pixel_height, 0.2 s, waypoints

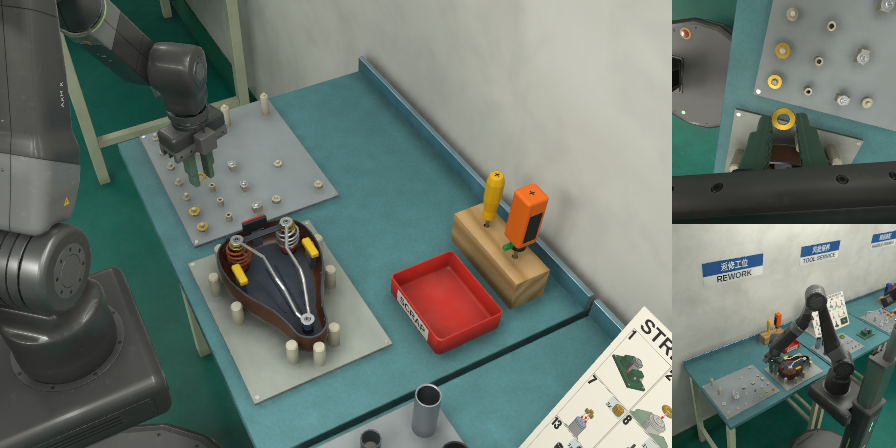R -255 862 968, 1 100 -1, 68 0 74, 22. Base. Camera 1002, -1 72 70, 100 1 0

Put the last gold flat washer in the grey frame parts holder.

R187161133501500501495 B500500500
